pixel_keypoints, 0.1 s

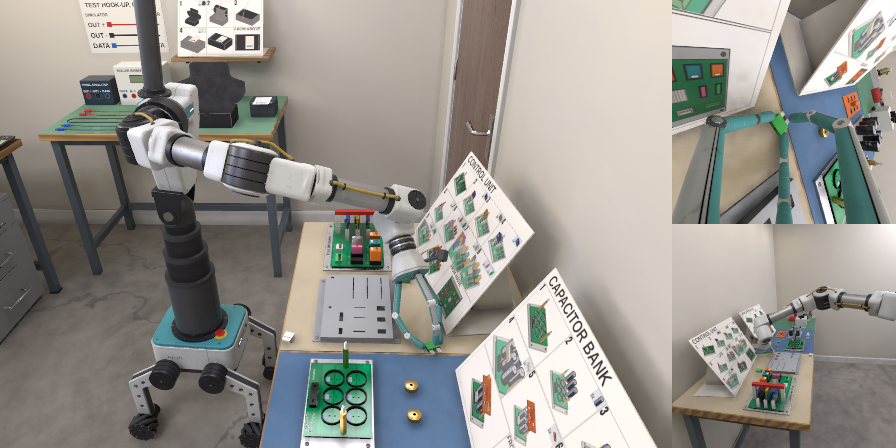R 208 252 1102, 26 92 -30, -73 -2 -69, 28, tips 0 -22 199, 13 8 199, -20 12 200. Base. Camera 799, -2 -86 -51

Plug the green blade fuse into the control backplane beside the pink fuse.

R578593500600671498589674502t500499500i496498500m500499500 B500500500
